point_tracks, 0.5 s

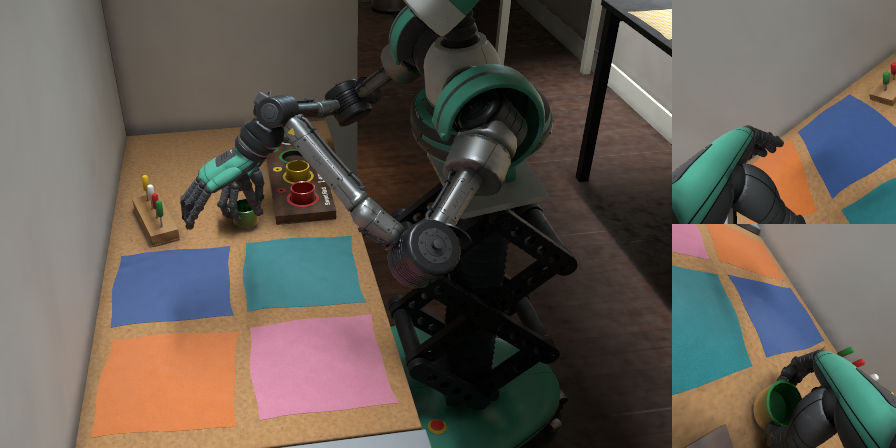R -199 -32 1697, 1 83 56, -72 40 -57, 49, tips 14 14 124, 24 77 125, 6 79 125, -10 41 58, -21 41 53. L -196 -20 1351, 2 83 56, 99 -9 11, 96, tips 15 12 123, 21 -106 124, 4 -106 125, -12 -107 122, -28 -104 102. Base. Camera 1763, -1 -83 -56
0: (240.1, 160.9, 1.629)
1: (256.7, 202.4, 1.716)
2: (232.3, 214.5, 1.677)
3: (0.014, 0.014, 0.124)
4: (0.024, 0.077, 0.125)
5: (0.006, 0.079, 0.125)
6: (-0.010, 0.041, 0.058)
7: (-0.021, 0.041, 0.053)
10: (216.4, 151.6, 1.284)
11: (256.4, 208.7, 1.357)
12: (190.0, 214.8, 1.345)
13: (0.015, 0.012, 0.123)
14: (0.021, -0.106, 0.124)
15: (0.004, -0.106, 0.125)
16: (-0.012, -0.107, 0.122)
17: (-0.028, -0.104, 0.102)
base: (0.000, 0.000, 0.000)

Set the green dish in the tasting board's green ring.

0: (245.1, 127.5, 1.625)
1: (258.9, 172.0, 1.707)
2: (239.8, 180.9, 1.677)
3: (0.016, 0.029, 0.122)
4: (0.023, 0.069, 0.124)
5: (0.006, 0.071, 0.123)
6: (-0.011, 0.043, 0.055)
7: (-0.021, 0.041, 0.052)
10: (216.5, 151.5, 1.284)
11: (256.5, 208.7, 1.357)
12: (190.1, 214.7, 1.344)
